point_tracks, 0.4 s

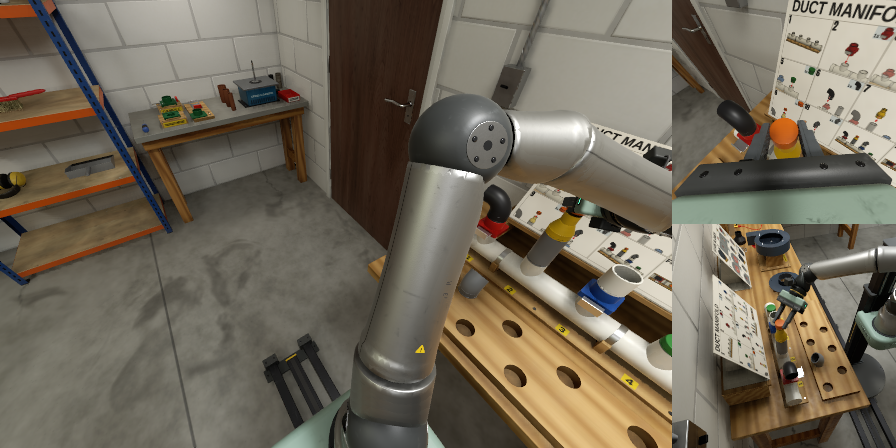R 535 -43 590, 27 -11 96, 94 23 -24, 38. Base. Camera 646, 0 -73 -68
0: (620.8, 206.2, 0.476)
1: (565.0, 200.6, 0.597)
2: (595.7, 206.2, 0.583)
base: (0.000, 0.000, 0.000)

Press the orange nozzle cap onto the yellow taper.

0: (619.1, 208.5, 0.479)
1: (566.6, 203.0, 0.600)
2: (591.9, 207.6, 0.588)
